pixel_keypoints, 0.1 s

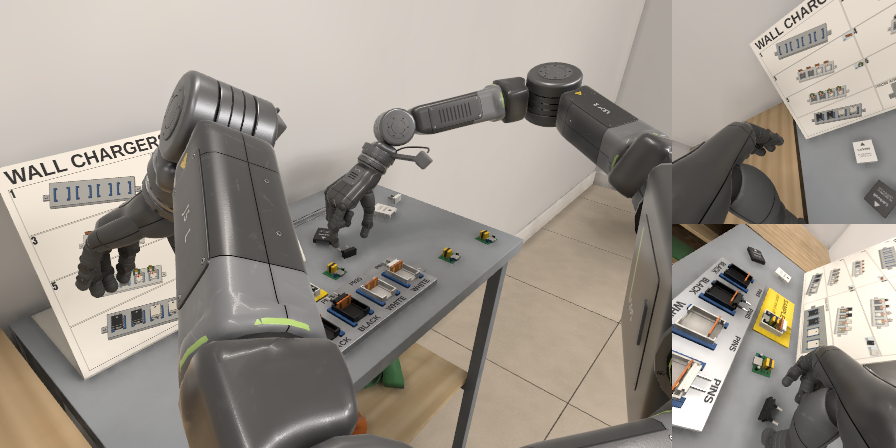R 27 25 961, -3 88 48, -81 26 -52, 35, tips 15 12 124, 15 80 125, 6 44 74, -10 40 66, -21 39 59. L -183 70 521, -3 88 48, 91 22 -36, 96, tips 15 12 123, 21 -106 124, 4 -106 125, -13 -107 122, -28 -104 102. Base. Camera 525, 3 -88 -48

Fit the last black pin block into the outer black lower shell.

R516448512522527509502538512t500504500i500495500m500500500r500500500l500500500 L307441501 B500500500
